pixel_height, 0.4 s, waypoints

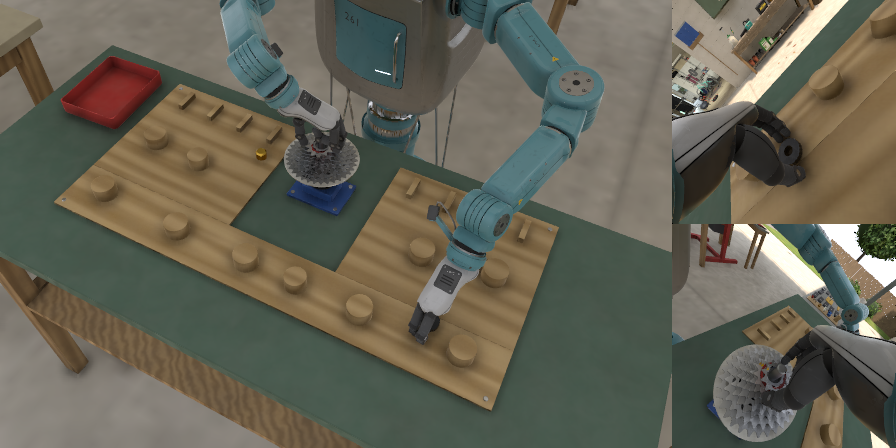R -15 819 835, 4 99 11, 95 0 -30, 34, tips 15 12 125, 15 78 125, 6 43 72. L 181 945 528, 0 100 0, 54 0 84, 51, tips 15 -14 124, 24 -80 126, 6 -80 125. Base. Camera 960, 1 79 62, 100 -2 0

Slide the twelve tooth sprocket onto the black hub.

R320142142497501500485t500503500i500498500m500500500 L428318015500500500499t500500500i500500500m500501500 B500500500
